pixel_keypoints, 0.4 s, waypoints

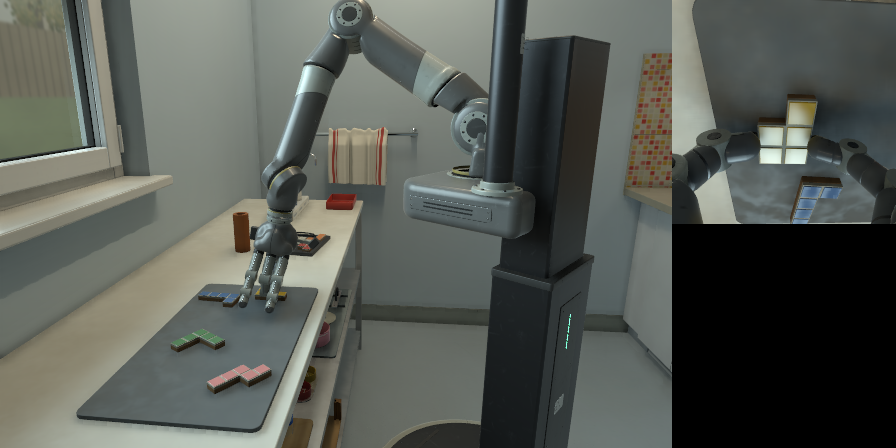R -161 162 1159, -15 96 24, -13 22 -97, 40, tips 0 -33 158, 30 124 157, 0 31 161, -30 124 158. Camera 479, -1 -97 -26

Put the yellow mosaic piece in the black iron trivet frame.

R440523498436588492432597504t500510496i500487511m500483492r500488510
